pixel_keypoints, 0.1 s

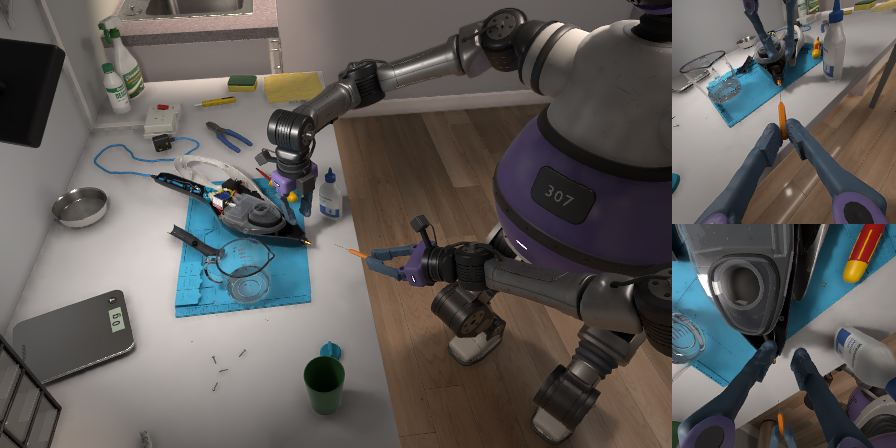R -81 -23 1067, 1 72 69, 75 -46 47, 20. L 80 72 1003, -80 -2 60, 49 -61 63, 6. Camera 800, -1 -72 -69

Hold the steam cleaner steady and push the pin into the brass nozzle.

R459428514455499513469486513 L592557500540547498537557502
